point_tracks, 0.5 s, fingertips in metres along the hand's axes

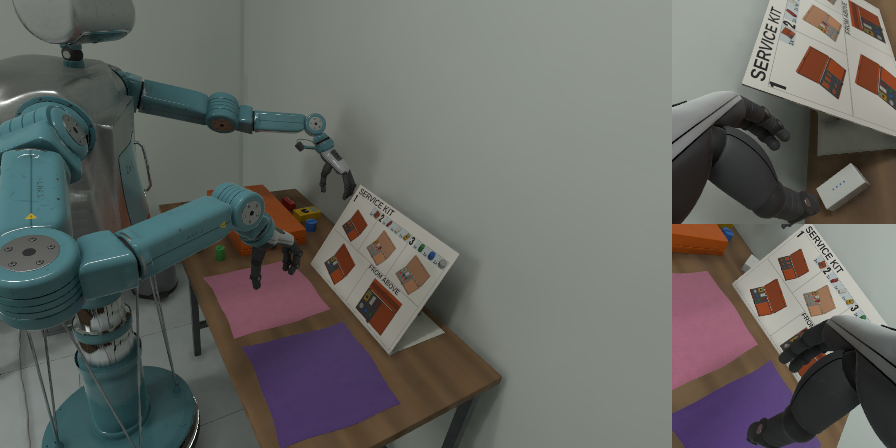R -131 105 827, -12 88 47, 63 -30 72, 70, tips 15 4 124, 21 89 125, 4 90 125. L -5 -105 1303, -12 87 47, -89 -30 33, 64, tips 15 -8 124, 21 -86 125, 4 -86 125. Base. Camera 730, 12 -88 -47
0: (274.8, 222.9, 0.771)
1: (255.2, 282.4, 0.794)
2: (287.6, 265.4, 0.859)
3 thumb: (0.015, 0.004, 0.124)
4 index: (0.021, 0.089, 0.125)
5 middle: (0.004, 0.090, 0.125)
10: (338.2, 156.0, 1.246)
11: (322.3, 187.5, 1.316)
12: (345.1, 194.5, 1.289)
13 thumb: (0.015, -0.008, 0.124)
14 index: (0.021, -0.086, 0.125)
15 middle: (0.004, -0.086, 0.125)
base: (0.000, 0.000, 0.000)

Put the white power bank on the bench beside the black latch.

0: (274.1, 244.9, 0.794)
1: (255.3, 302.0, 0.818)
2: (286.7, 284.1, 0.882)
5 middle: (0.004, 0.089, 0.125)
10: (336.6, 171.1, 1.270)
11: (321.1, 201.3, 1.340)
12: (343.5, 208.4, 1.312)
14 index: (0.021, -0.087, 0.125)
